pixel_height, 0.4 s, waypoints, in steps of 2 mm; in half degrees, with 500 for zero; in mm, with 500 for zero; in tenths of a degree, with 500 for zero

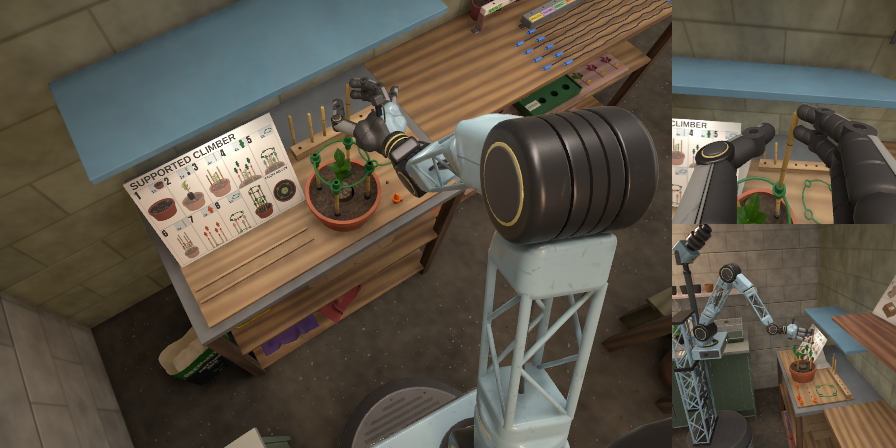R 4 794 698, -52 21 83, 85 -2 53, 24, tips 0 -24 176, 30 25 179, 0 23 178, -30 122 159. Base. Camera 2051, -3 90 43, 100 3 0

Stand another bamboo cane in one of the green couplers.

R348099631500500500500t500500500i500498500m500500500r500503497 B500500500
